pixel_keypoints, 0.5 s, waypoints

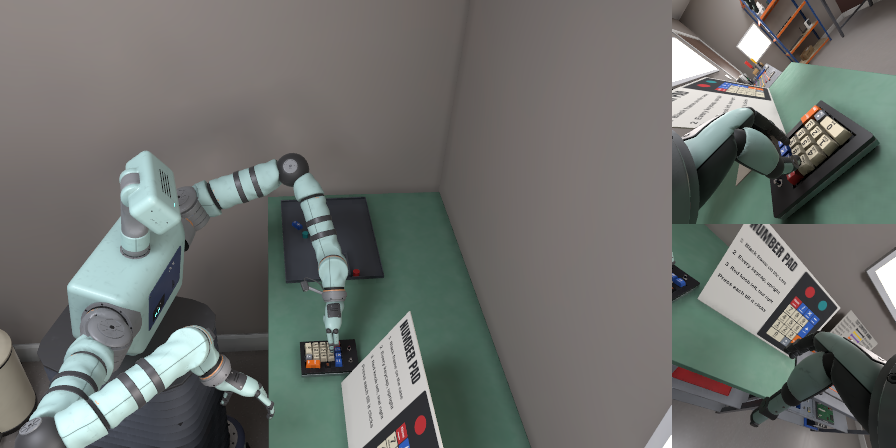R -183 375 1280, -3 77 63, 98 15 -14, 81, tips 13 -10 103, 18 89 104, 3 90 105. L -12 317 1635, -1 88 48, -10 -47 88, 10, tips 13 -25 103, 13 -57 105, 6 -37 62. Camera 1331, 3 -77 -63

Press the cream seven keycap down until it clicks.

R408716499388763499434778499t500500500 L496610502496658506497675497t500512502i500495500m500500500
